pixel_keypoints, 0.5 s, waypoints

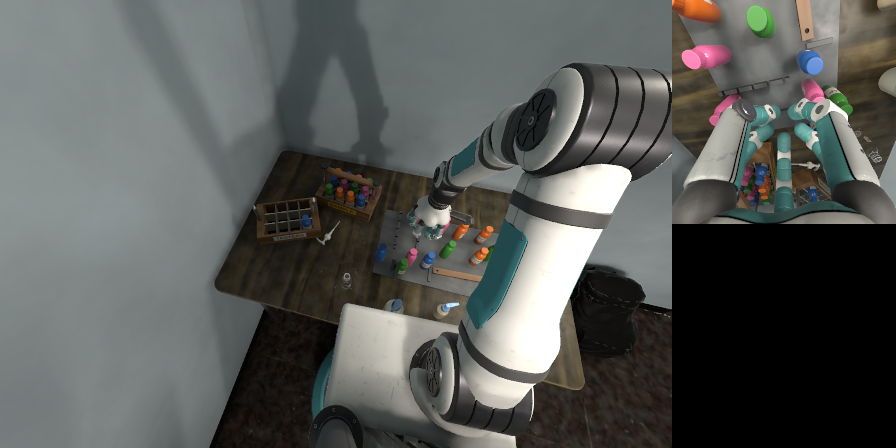R 281 15 880, -1 52 86, -99 13 -9, 27, tips 0 -21 147, 21 -7 146, 13 18 147, -13 17 146, -20 -6 147. Base. Camera 923, 0 -52 -86

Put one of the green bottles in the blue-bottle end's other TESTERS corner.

R633487497626515497609518498t500500500i500501500m500500500r500500500l500500500 B500499500
